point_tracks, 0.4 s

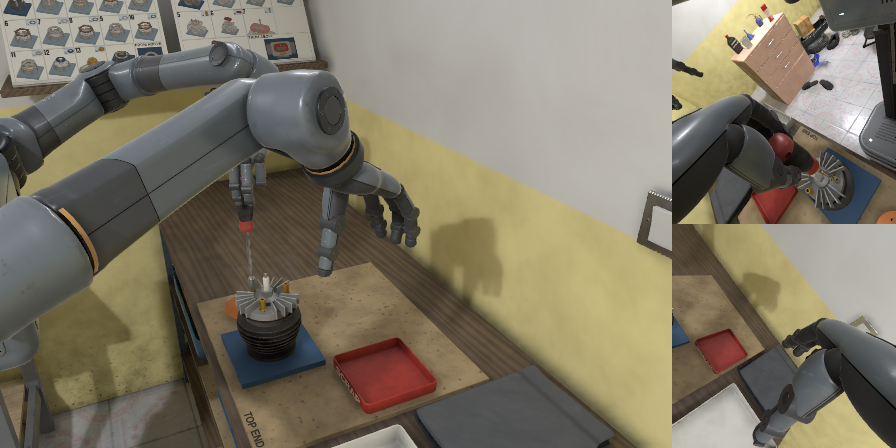R 28 29 682, 2 90 43, 68 -33 66, 96, tips 17 -13 122, 29 106 123, 6 107 125, -18 107 121. L -164 -55 1014, 2 90 43, 1 -43 90, 28, tips 17 -24 124, 26 -69 125, 6 -67 125, -13 -40 66. Base. Camera 738, -2 -90 -43
0: (358.5, 153.5, 0.630)
1: (325.7, 264.5, 0.644)
2: (387.2, 230.7, 0.720)
3: (0.017, -0.013, 0.122)
4: (0.029, 0.106, 0.123)
5: (0.006, 0.107, 0.125)
6: (-0.018, 0.107, 0.121)
10: (239.5, 129.0, 0.962)
11: (247.5, 188.2, 1.036)
12: (243.3, 198.2, 0.992)
13: (0.017, -0.024, 0.124)
14: (0.026, -0.069, 0.125)
15: (0.006, -0.067, 0.125)
16: (-0.013, -0.040, 0.066)
base: (0.000, 0.000, 0.000)

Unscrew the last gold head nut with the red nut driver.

0: (358.7, 153.8, 0.629)
1: (325.8, 264.9, 0.643)
2: (387.3, 231.1, 0.719)
4: (0.029, 0.106, 0.124)
10: (239.7, 129.4, 0.962)
11: (244.4, 189.9, 1.029)
12: (246.4, 196.8, 0.999)
13: (0.018, -0.035, 0.121)
14: (0.025, -0.063, 0.123)
15: (0.006, -0.062, 0.123)
16: (-0.013, -0.040, 0.064)
